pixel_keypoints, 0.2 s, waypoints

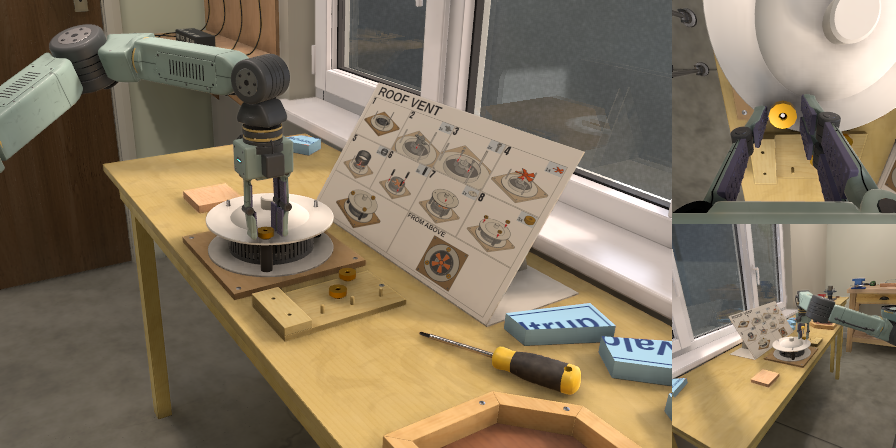R -118 1 1155, -1 91 41, 87 -19 46, 36. Base. Camera 568, 1 -92 -40

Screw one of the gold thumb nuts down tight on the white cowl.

R427398500416505496442493503 B500500500
